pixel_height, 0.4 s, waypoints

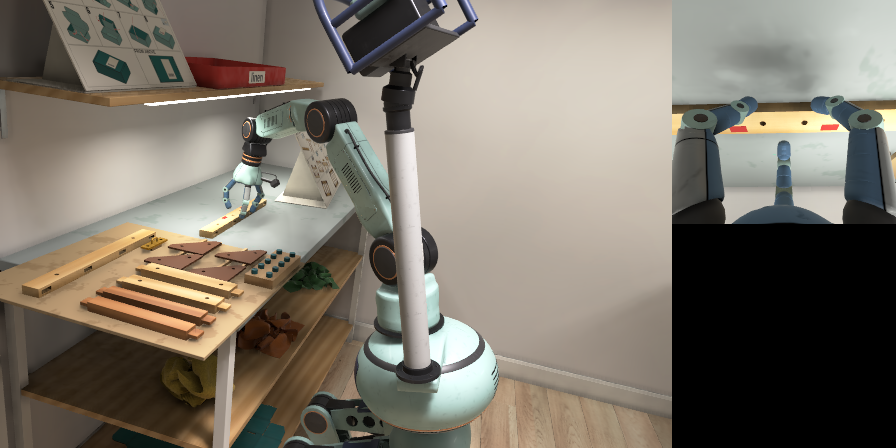R -238 498 1598, -14 99 4, -72 -7 -69, 69, tips 0 -42 147, 37 22 146, -37 21 146. Base. Camera 534, 4 31 95, 99 -12 0

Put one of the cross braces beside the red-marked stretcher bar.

R241204050500500500489t500506500i496497500m504498500 B500500500
